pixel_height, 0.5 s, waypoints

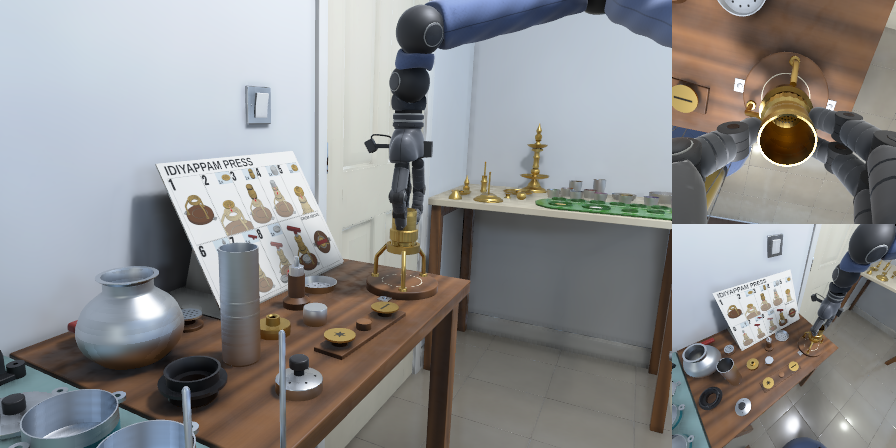R 142 202 1018, 0 100 0, 36 0 93, 40, tips 0 -31 176, 15 32 177, -15 31 178. Base. Camera 355, 0 21 98, 100 -1 0

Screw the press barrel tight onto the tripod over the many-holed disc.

R403215154500593500485t500523491i500482495m500479494 B500500500
